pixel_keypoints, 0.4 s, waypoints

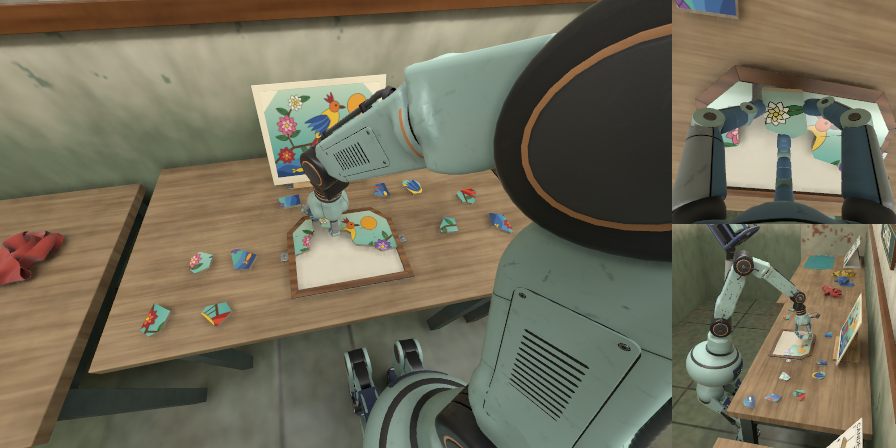R -22 -11 634, -3 39 92, 98 17 -4, 46, tips 0 -31 146, 28 16 146, -26 15 146. Base. Head -10 55. Camera 561, 0 -57 -82

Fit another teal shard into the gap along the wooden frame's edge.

R484467493476494496494501494t500521492i472483486m526487487 E500500
